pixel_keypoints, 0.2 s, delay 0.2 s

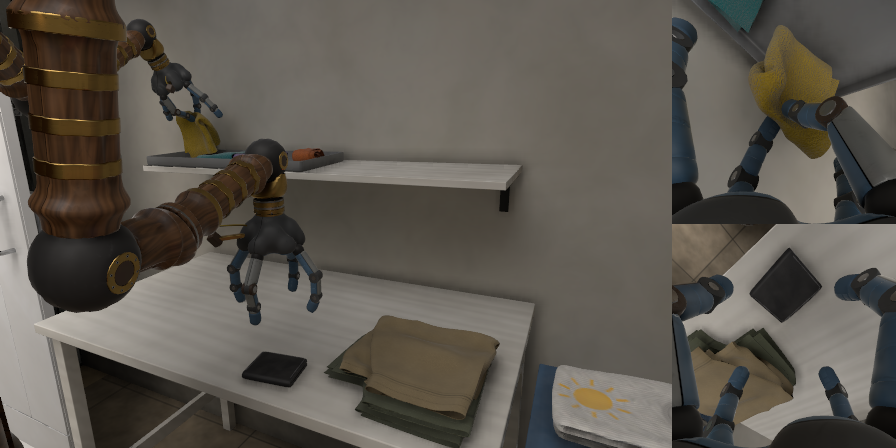R -124 153 921, 3 97 25, 34 -25 91, 140, tips 0 -80 179, 80 0 179, 0 80 179, -80 0 179. L -476 -362 1498, 32 68 66, -38 73 -56, 8, tips 0 10 178, 115 0 177, 0 -17 180, -115 0 177. Base. Camera 545, -3 -97 -25

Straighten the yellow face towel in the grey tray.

R435526500418636497457588503t500500500i500500500m500500500r500500500 L342277506361325511363321506t500495497i500500500m500513493r500500500 B500500500
